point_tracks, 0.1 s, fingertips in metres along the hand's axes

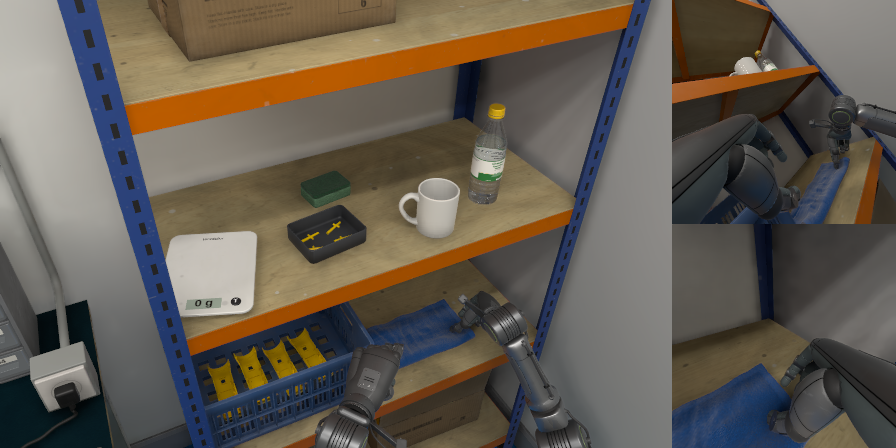R 323 252 1512, -43 49 76, 51 -56 65, 25, tips 19 26 148, 18 85 150, 8 52 88, -12 48 78, -25 47 71. L 120 296 1192, 29 15 95, -27 96 -7, 25, tips 18 -26 148, 18 -86 149, 7 -52 89, -12 -48 79, -25 -46 71. Camera 1682, -2 -79 -62
0: (487.2, 301.4, 1.422)
1: (455.2, 325.0, 1.498)
2: (461.5, 313.7, 1.527)
3 thumb: (0.019, 0.026, 0.148)
4 index: (0.018, 0.085, 0.150)
5 middle: (0.008, 0.052, 0.088)
6 ring: (-0.012, 0.048, 0.078)
7 little: (-0.025, 0.047, 0.071)
10: (380.5, 372.5, 1.078)
11: (390.3, 377.4, 1.190)
12: (396.0, 356.0, 1.193)
13 thumb: (0.018, -0.026, 0.148)
14 index: (0.018, -0.086, 0.149)
15 middle: (0.007, -0.052, 0.089)
16 ring: (-0.012, -0.048, 0.079)
17 little: (-0.025, -0.046, 0.071)

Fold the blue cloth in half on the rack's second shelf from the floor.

0: (486.6, 302.1, 1.420)
1: (455.0, 324.9, 1.499)
2: (460.4, 315.2, 1.524)
3 thumb: (0.018, 0.031, 0.148)
4 index: (0.017, 0.079, 0.150)
10: (380.5, 372.5, 1.078)
11: (390.4, 377.3, 1.190)
12: (396.0, 356.1, 1.193)
14 index: (0.018, -0.086, 0.150)
